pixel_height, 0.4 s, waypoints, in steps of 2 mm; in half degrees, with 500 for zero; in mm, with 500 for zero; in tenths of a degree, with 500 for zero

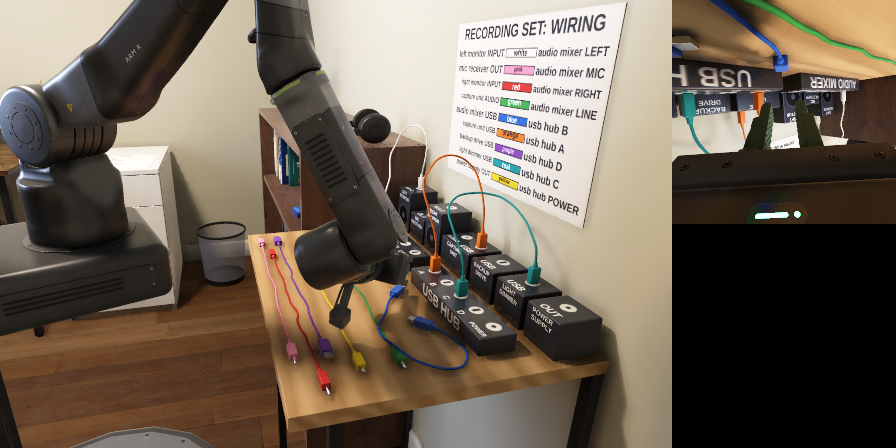R 100 331 715, 48 43 77, -85 0 52, 24. Base. Camera 1153, 0 34 94, 100 0 0

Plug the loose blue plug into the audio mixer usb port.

R395286389501500500500 B500500500
